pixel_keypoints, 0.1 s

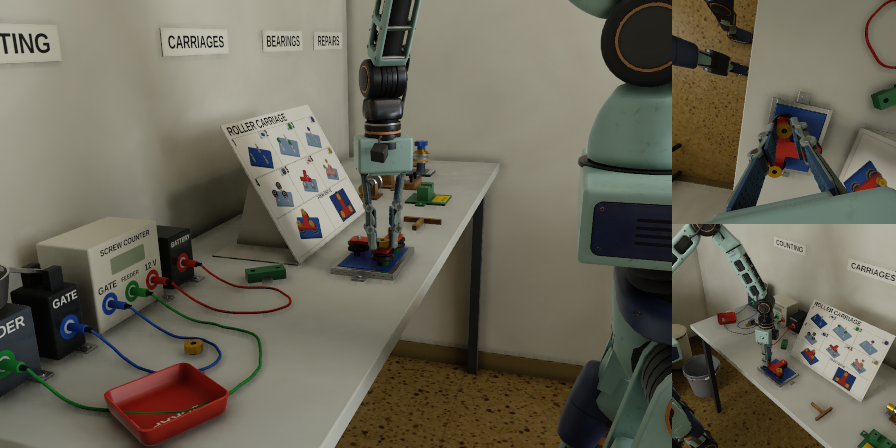R 85 22 1131, 2 96 27, -99 6 -11, 24. Base. Camera 1206, -3 -96 -28

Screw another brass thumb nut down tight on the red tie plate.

R546420502556517497539515511 B500500500
